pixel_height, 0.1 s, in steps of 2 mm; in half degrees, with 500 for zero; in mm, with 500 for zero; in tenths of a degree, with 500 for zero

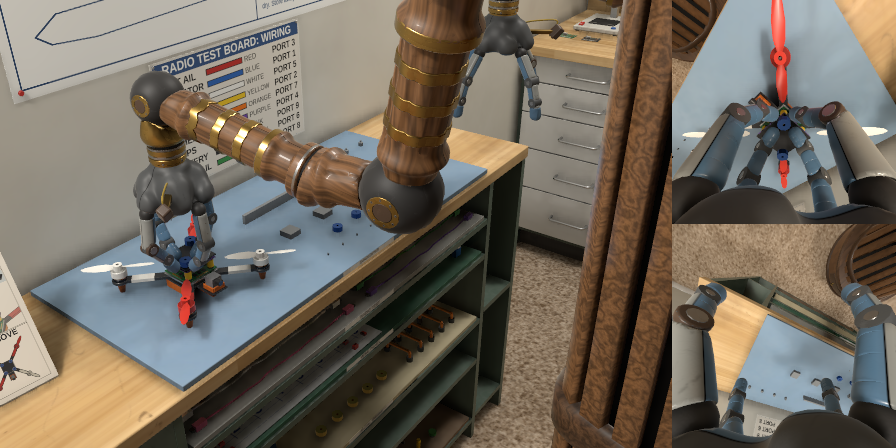R 324 537 1479, 0 100 0, -83 0 -55, 195, tips 0 -110 179, 109 0 179, 0 109 179, -109 0 179. L -280 643 1045, 0 100 1, -64 1 -77, 28, tips 0 24 179, 24 0 179, 0 -23 179, -23 0 179. Base. Camera 1598, -2 49 87, 100 3 0

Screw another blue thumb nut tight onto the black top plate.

R495097530 L183255477500455500498t500498500i497500500m500502500r502500500 B500500500
